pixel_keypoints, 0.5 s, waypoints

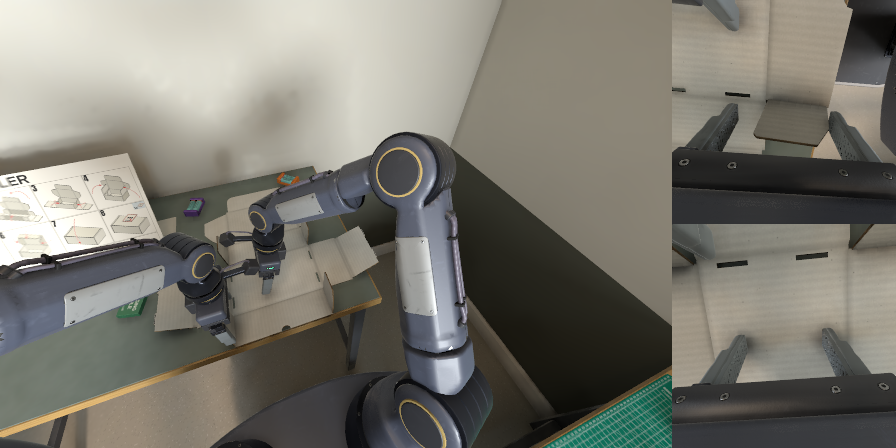R -192 136 689, -25 72 65, -34 -69 64, 79. L -240 206 578, 0 68 73, 34 69 -64, 95. Base. Camera 615, 0 -68 -73

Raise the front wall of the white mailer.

R431535510431605505425555512 L364553502386632508384570499 B500500500
